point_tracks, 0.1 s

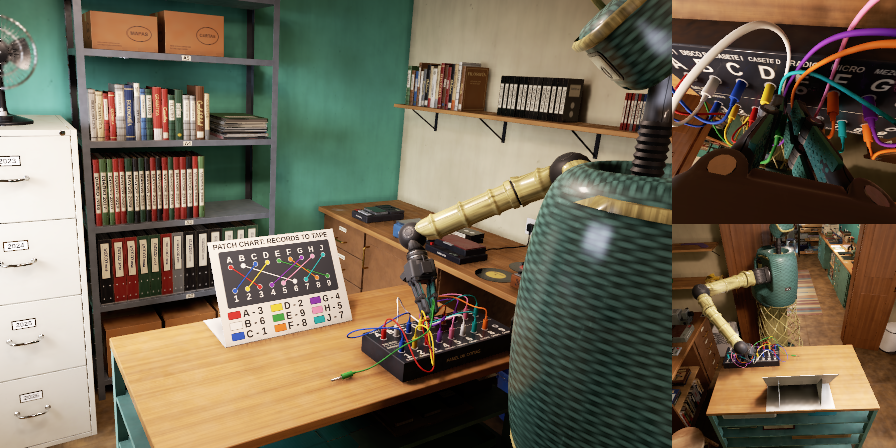R 268 246 1608, 14 90 -40, 96 -3 29, 12. Camera 1575, 5 -96 -26
0: (419.1, 269.2, 1.657)
1: (422.5, 308.5, 1.604)
2: (432.7, 307.7, 1.613)

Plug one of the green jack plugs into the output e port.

0: (419.0, 269.6, 1.656)
1: (424.4, 308.7, 1.604)
2: (430.7, 308.2, 1.610)
